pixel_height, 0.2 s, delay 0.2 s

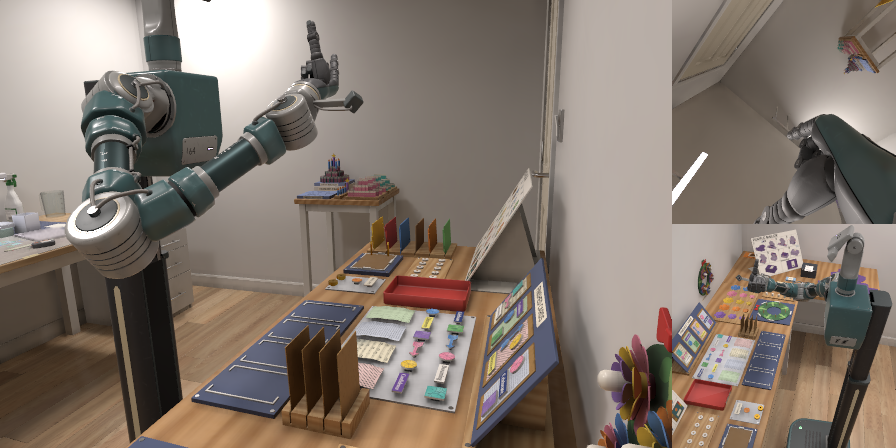R -18 -145 954, 3 -92 39, 33 37 87, 72, tips 15 -12 123, 15 106 124, 6 44 75, -10 40 66, -21 39 60. Base. Camera 420, -1 21 98, 100 4 0

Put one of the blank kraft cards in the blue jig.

R356063511561516566499t500500500i500500500m500500500r500500500l500500500 B500500500
